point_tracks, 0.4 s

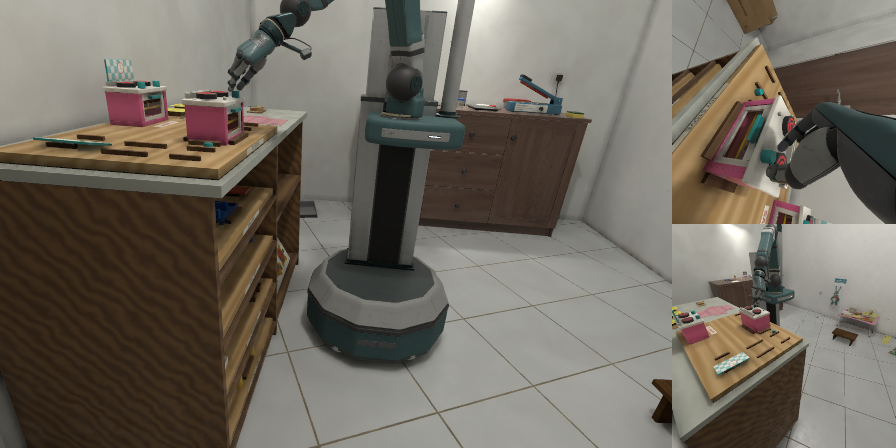R -244 -338 935, -56 67 48, -35 34 -87, 13, tips 14 28 124, 15 66 125, 7 45 62. Base. Camera 1012, 6 -92 -39
0: (258.4, 41.0, 0.877)
1: (239.3, 84.8, 0.950)
2: (231.6, 85.2, 0.921)
3: (0.014, 0.028, 0.124)
4: (0.015, 0.066, 0.125)
5: (0.007, 0.045, 0.062)
base: (0.000, 0.000, 0.000)

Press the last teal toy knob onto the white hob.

0: (258.1, 32.4, 0.871)
1: (239.0, 77.2, 0.943)
2: (231.1, 77.3, 0.914)
3: (0.015, 0.027, 0.124)
4: (0.015, 0.067, 0.125)
5: (0.006, 0.045, 0.070)
